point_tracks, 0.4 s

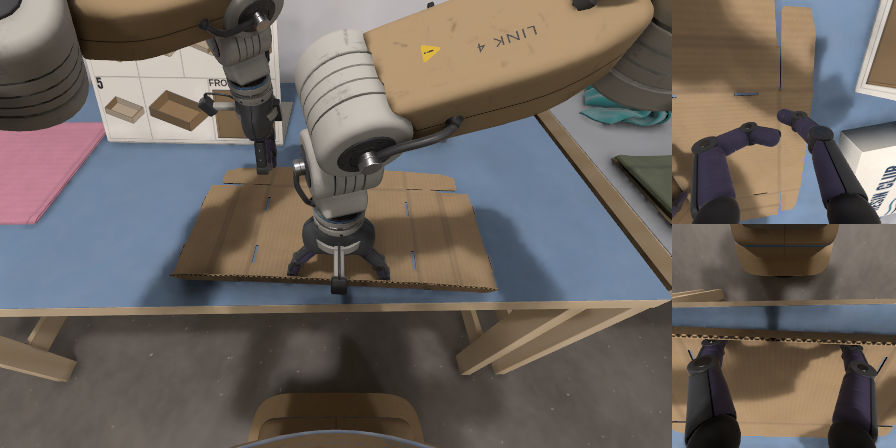R 3 83 461, 0 61 79, -100 -3 2, 126, tips 0 -74 146, 0 74 147. L -123 -119 556, -1 49 87, -1 -87 49, 0, tips 0 0 147, 0 -11 108. Base. Head 0 52. Camera 1235, 0 -61 -79
0: (337.8, 230.6, 0.366)
1: (383.4, 277.1, 0.460)
2: (291.1, 273.5, 0.463)
3: (0.000, -0.074, 0.146)
4: (0.000, 0.074, 0.147)
10: (256.3, 108.1, 0.451)
11: (271.2, 156.7, 0.561)
12: (270.2, 164.7, 0.551)
13: (0.000, 0.000, 0.147)
14: (0.000, -0.011, 0.108)
base: (0.000, 0.000, 0.000)
head: (0.001, 0.906)

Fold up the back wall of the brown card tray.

0: (338.1, 247.3, 0.351)
1: (385.1, 291.4, 0.445)
2: (289.7, 289.2, 0.447)
10: (256.3, 108.0, 0.452)
11: (271.3, 156.7, 0.561)
12: (270.2, 164.7, 0.551)
